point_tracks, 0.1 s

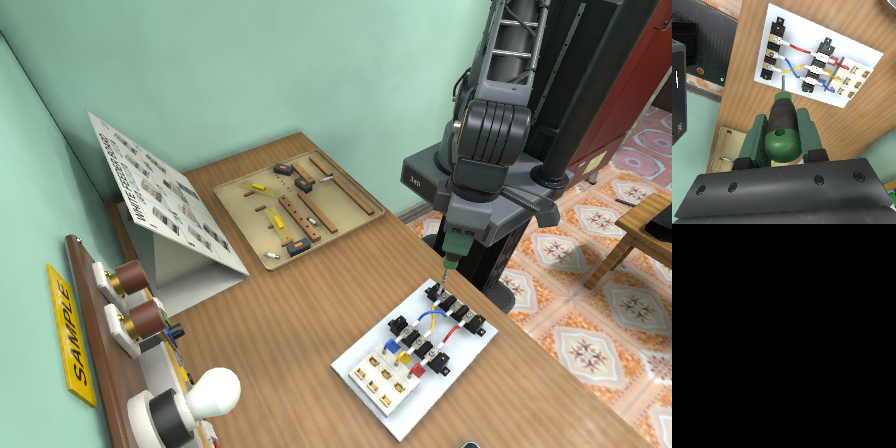R 193 21 591, 1 70 71, -33 68 -66, 31. Base. Camera 1484, 0 -70 -72
0: (476.4, 176.0, 0.506)
1: (458.5, 225.0, 0.608)
2: (454.9, 247.5, 0.574)
base: (0.000, 0.000, 0.000)

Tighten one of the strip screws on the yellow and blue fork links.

0: (480.1, 173.4, 0.510)
1: (456.8, 223.6, 0.610)
2: (463.6, 242.8, 0.581)
